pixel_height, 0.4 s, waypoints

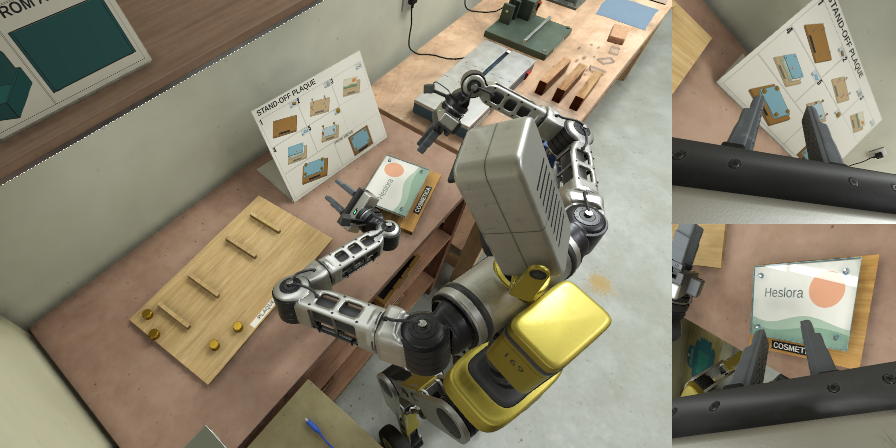R 242 853 889, -53 81 -24, 14 37 92, 36. L -5 901 760, -63 10 77, 53 -68 51, 42. Base. Camera 1030, 0 81 58, 100 0 0

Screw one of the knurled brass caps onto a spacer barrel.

R422143180500500500506 L298204123490494513500 B500500500
